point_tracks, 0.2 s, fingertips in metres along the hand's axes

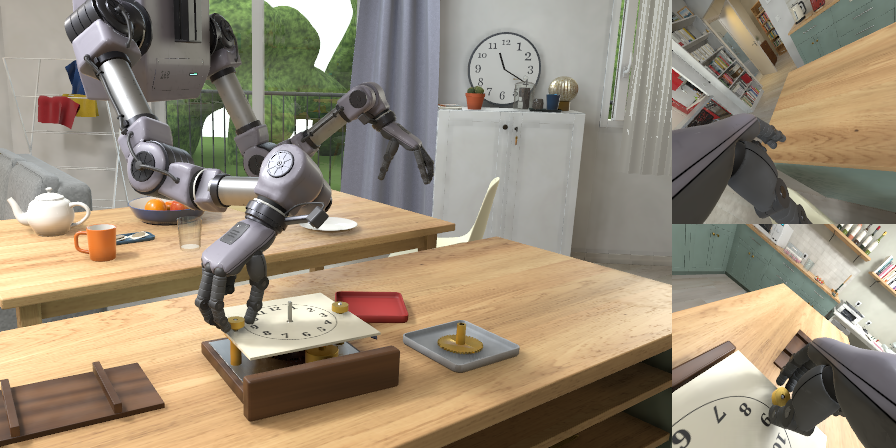R -141 134 954, -2 97 23, -78 13 -61, 27, tips 15 26 124, 22 68 125, 5 68 125, -11 40 65, -27 37 59. L 173 -118 1698, -2 97 23, -95 -9 29, 96, tips 15 12 123, 26 -105 124, 5 -106 125, -16 -106 122, -40 -102 103. Base. Camera 1301, 2 -97 -23
0: (234.0, 235.5, 0.926)
1: (249.7, 313.9, 0.968)
2: (220.9, 321.0, 0.939)
3 thumb: (0.015, 0.026, 0.124)
4 index: (0.022, 0.068, 0.125)
5 middle: (0.005, 0.068, 0.125)
6 ring: (-0.011, 0.040, 0.065)
7 little: (-0.027, 0.037, 0.059)
10: (405.5, 128.6, 1.670)
11: (380.9, 174.7, 1.715)
12: (426.0, 177.9, 1.681)
13 thumb: (0.015, 0.012, 0.123)
14 index: (0.026, -0.105, 0.124)
15 middle: (0.005, -0.106, 0.125)
16 ring: (-0.016, -0.106, 0.122)
17 little: (-0.040, -0.102, 0.103)
base: (0.000, 0.000, 0.000)

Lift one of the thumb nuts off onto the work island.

0: (234.3, 235.8, 0.926)
1: (249.7, 314.0, 0.969)
2: (220.9, 321.1, 0.940)
6 ring: (-0.011, 0.040, 0.066)
10: (405.3, 128.7, 1.671)
11: (380.7, 174.7, 1.716)
12: (425.8, 178.0, 1.682)
